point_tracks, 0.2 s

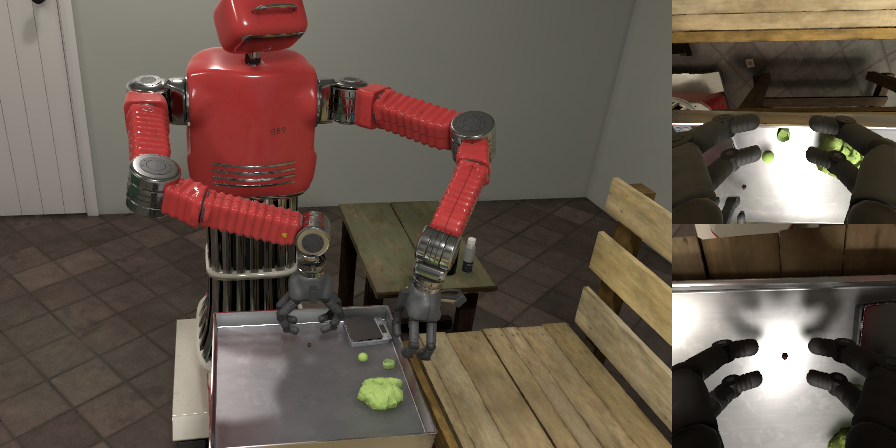R -59 226 1381, -6 88 48, 99 -2 16, 45, tips 18 -31 131, 18 30 130, -18 30 130, -18 -30 130. L 150 252 1315, -19 88 43, 15 46 -88, 45, tips 18 30 131, 18 -31 131, -18 -31 131, -18 31 131. Camera 869, 5 -89 -45
0: (309.8, 281.3, 1.323)
1: (292.7, 328.0, 1.375)
2: (322.5, 326.6, 1.386)
3: (0.018, -0.031, 0.131)
4: (0.018, 0.030, 0.130)
5: (-0.018, 0.030, 0.130)
6: (-0.018, -0.030, 0.130)
10: (421.7, 296.7, 1.263)
11: (411.3, 355.1, 1.286)
12: (403.5, 335.4, 1.343)
13: (0.018, 0.030, 0.131)
14: (0.018, -0.031, 0.131)
15: (-0.018, -0.031, 0.131)
16: (-0.018, 0.031, 0.131)

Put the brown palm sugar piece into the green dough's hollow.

0: (309.7, 283.0, 1.326)
1: (294.6, 329.5, 1.378)
2: (320.3, 328.3, 1.387)
3: (0.018, -0.024, 0.131)
4: (0.018, 0.025, 0.130)
5: (-0.018, 0.025, 0.130)
6: (-0.018, -0.025, 0.130)
10: (420.8, 299.4, 1.266)
11: (409.9, 356.3, 1.293)
12: (403.2, 339.2, 1.343)
13: (0.018, 0.024, 0.131)
14: (0.018, -0.026, 0.131)
15: (-0.018, -0.026, 0.131)
16: (-0.018, 0.026, 0.131)
